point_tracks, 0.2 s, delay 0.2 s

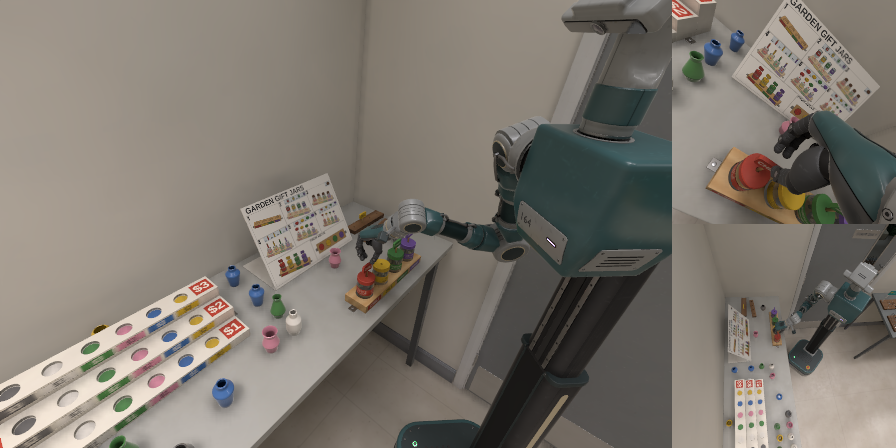R 99 105 990, -5 83 56, -75 -40 53, 16, tips 15 32 125, 24 62 125, 7 63 125, -10 40 64, -22 40 58. Base. Camera 780, 3 -85 -53
0: (371.7, 225.0, 0.923)
1: (371.9, 259.7, 0.981)
2: (362.6, 254.4, 1.000)
3: (0.015, 0.032, 0.125)
4: (0.024, 0.062, 0.125)
5: (0.007, 0.063, 0.125)
6: (-0.010, 0.040, 0.064)
7: (-0.022, 0.040, 0.058)
base: (0.000, 0.000, 0.000)

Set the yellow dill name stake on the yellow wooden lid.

0: (371.1, 209.8, 0.973)
1: (371.3, 243.9, 1.030)
2: (362.4, 239.1, 1.049)
4: (0.024, 0.061, 0.125)
6: (-0.010, 0.040, 0.066)
7: (-0.022, 0.040, 0.059)
